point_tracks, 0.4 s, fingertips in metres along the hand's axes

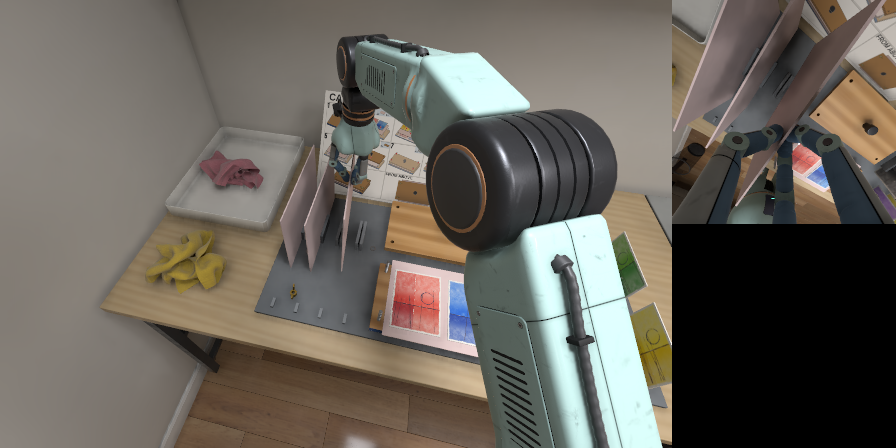R 35 -106 696, -4 61 79, 99 11 -4, 0, tips 0 -9 147, 5 5 146, -6 5 146. Base. Camera 738, 0 -61 -79
0: (355.4, 130.1, 0.602)
1: (346.3, 175.3, 0.696)
2: (355.2, 176.2, 0.696)
3 thumb: (0.000, -0.009, 0.147)
4 index: (0.005, 0.005, 0.146)
5 middle: (-0.006, 0.005, 0.146)
base: (0.000, 0.000, 0.000)

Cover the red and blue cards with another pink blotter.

0: (403.4, 132.0, 0.565)
1: (380.0, 182.8, 0.649)
2: (388.5, 181.7, 0.656)
3 thumb: (0.000, 0.004, 0.140)
4 index: (-0.009, -0.005, 0.136)
5 middle: (0.009, -0.005, 0.135)
